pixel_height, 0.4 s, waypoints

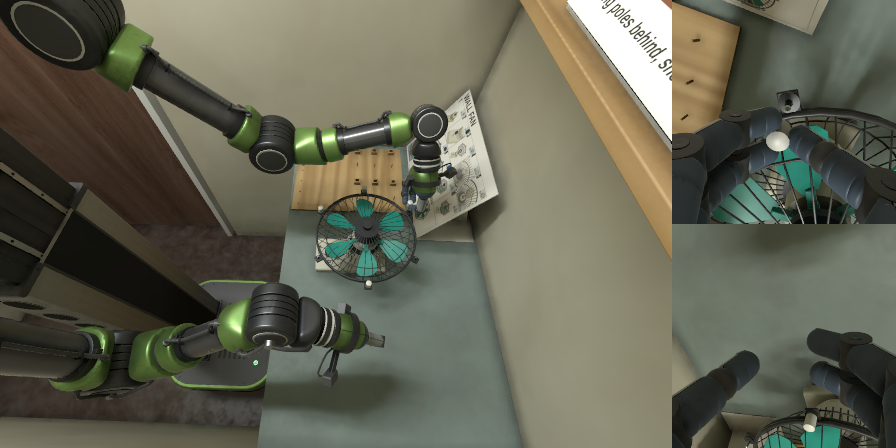R 49 641 109, 34 94 6, -92 32 20, 30, tips 0 -24 146, 12 23 147, -12 23 147. L 205 669 463, -3 100 9, 19 9 -98, 4, tips 0 11 146, 12 -10 147, -12 -10 147. Base. Camera 877, 0 86 51, 100 0 0

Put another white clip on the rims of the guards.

R358338236i500500500m500500500 L411205196500500503496t500497499i500503499m500503499 B500500500
